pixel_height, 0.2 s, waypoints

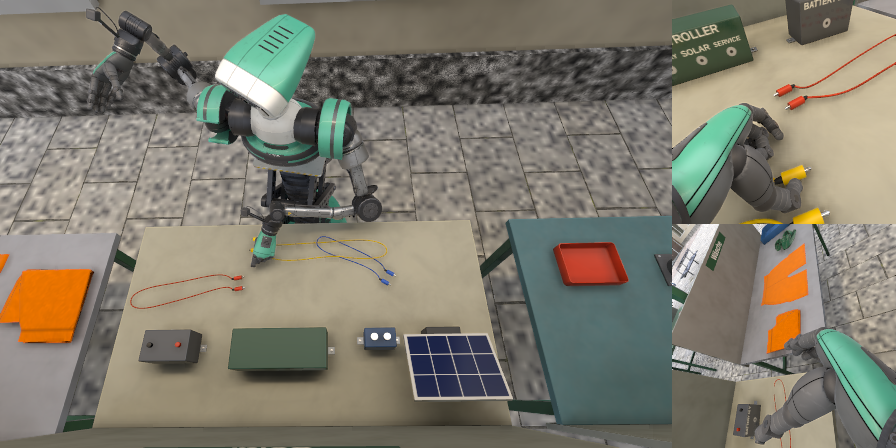R -661 676 725, 7 35 -93, -93 36 7, 96, tips 15 -12 123, 21 106 124, 4 106 125, -13 107 122, -28 104 102. L -349 1198 465, -47 88 2, 5 0 100, 36, tips 15 -12 118, 15 -81 119, 6 -44 74, -10 -40 66, -21 -39 59. Base. Camera 1211, -3 90 44, 100 3 0

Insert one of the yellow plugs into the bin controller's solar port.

R105100535 L253256009500500500497t500497500i500502500m500500499r500500498l500500499 B500500500
